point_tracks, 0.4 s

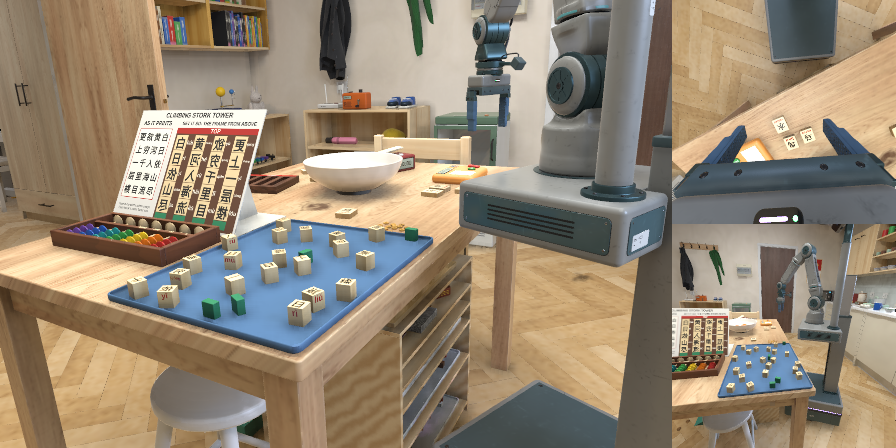R 386 -254 1290, 5 96 28, -81 20 -55, 110. Base. Camera 334, -5 -96 -28
0: (488.6, 74.0, 1.257)
1: (502.7, 120.8, 1.327)
2: (469.9, 125.6, 1.254)
base: (0.000, 0.000, 0.000)

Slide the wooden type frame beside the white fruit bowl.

0: (488.5, 74.0, 1.257)
1: (502.7, 120.8, 1.327)
2: (469.8, 125.6, 1.255)
base: (0.007, 0.000, 0.032)
